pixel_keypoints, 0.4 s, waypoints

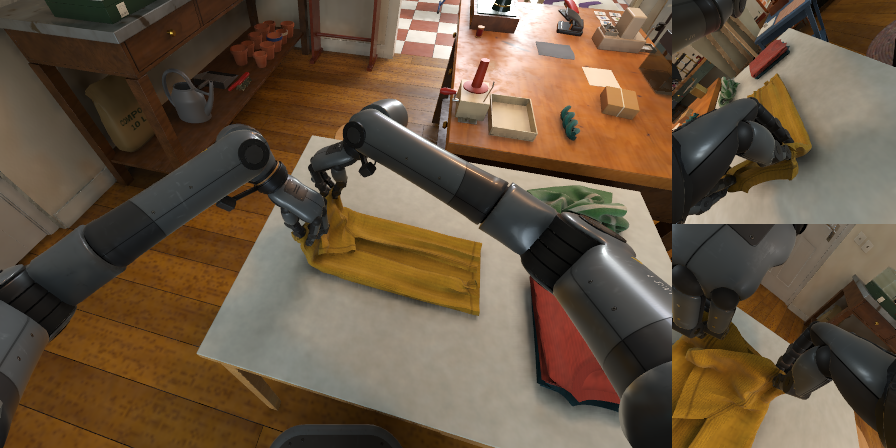R -19 -74 721, 0 63 78, -95 -24 20, 1, tips 16 32 124, 24 49 124, 6 50 125, -13 48 121. L -61 26 641, 0 62 78, -97 -19 14, 0, tips 15 -39 125, 24 -54 126, 6 -55 125, -13 -48 121. Base. Head 0 52. Camera 1353, 0 -62 -79

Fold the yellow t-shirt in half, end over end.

R508372444509442451504440450t502518495i499490496m500494497r500500500 L484443434481508444491511444t504480493i499512495m500506497r500500500 B500500500 E501500
